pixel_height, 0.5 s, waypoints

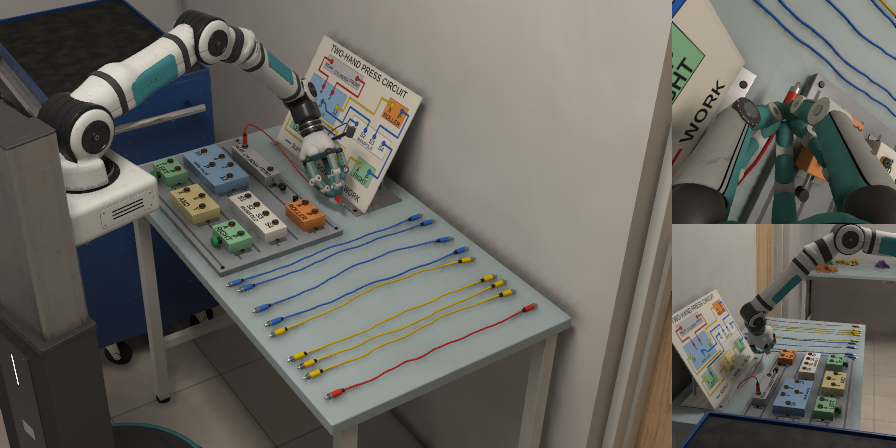R 0 1281 2077, 34 76 -56, -93 20 -30, 5, tips 0 -10 146, 10 -3 146, 6 8 146, -6 9 146, -10 -4 146. Base. Camera 1346, 0 55 83, 100 0 0

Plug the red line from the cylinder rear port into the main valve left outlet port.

R333188071500501498495t500500501i499501501m500500501r500497501l501501501 B500500500
